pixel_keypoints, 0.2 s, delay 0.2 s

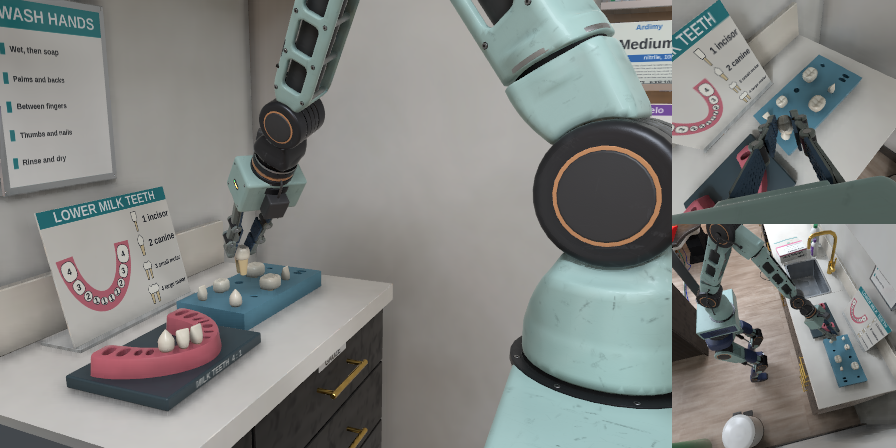R -155 32 978, -35 61 71, 85 -11 51, 24. Base. Camera 1232, -1 -98 -21

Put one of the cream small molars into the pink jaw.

R413465443371545428390539434 B500500500
